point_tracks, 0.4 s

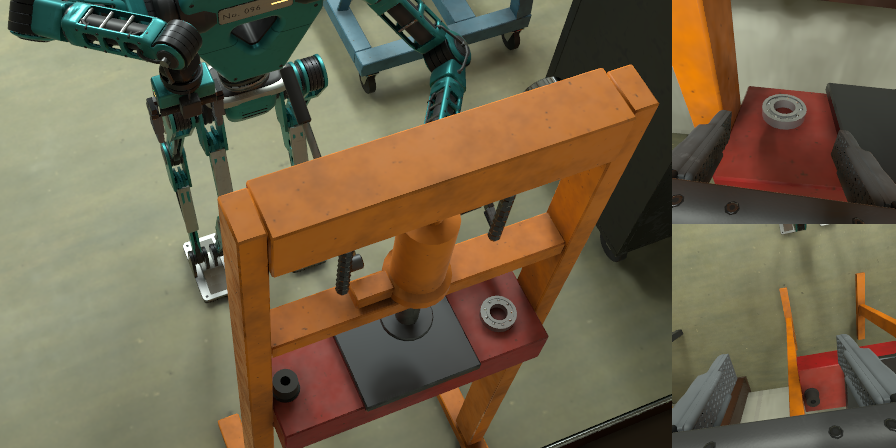R -255 -172 1743, -4 50 86, 92 -31 23, 94. L 277 46 1990, 37 91 -17, -93 35 -15, 94. Camera 1803, 4 -50 -86
0: (181.5, 79.6, 1.640)
1: (155.8, 132.7, 1.730)
2: (219.0, 113.8, 1.756)
10: (451.7, 190.9, 2.010)
11: (449.1, 256.4, 1.981)
12: (501.5, 236.2, 1.998)

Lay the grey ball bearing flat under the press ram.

0: (181.5, 79.4, 1.640)
1: (155.9, 132.5, 1.730)
2: (219.0, 113.6, 1.756)
10: (452.4, 208.8, 1.987)
11: (453.3, 276.1, 1.968)
12: (502.1, 252.8, 1.999)
